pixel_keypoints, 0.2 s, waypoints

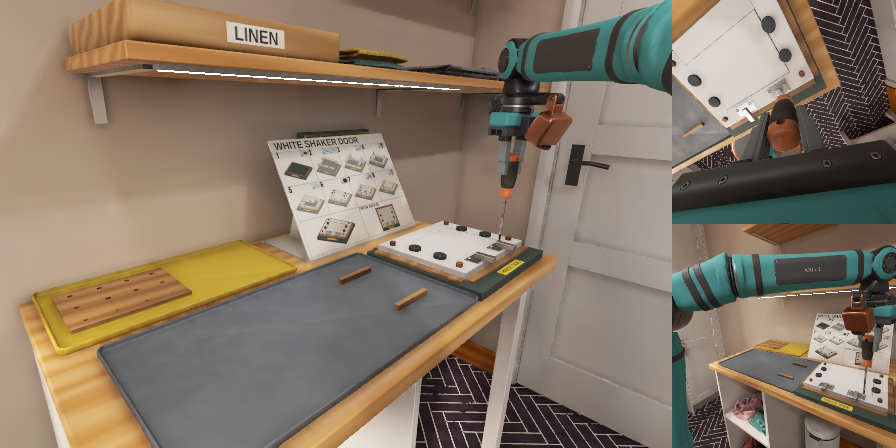R 387 -124 863, -1 96 30, 90 -12 43, 31. Base. Camera 352, 1 -95 -30

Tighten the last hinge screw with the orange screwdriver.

R680331496670416489673412505 B500500500
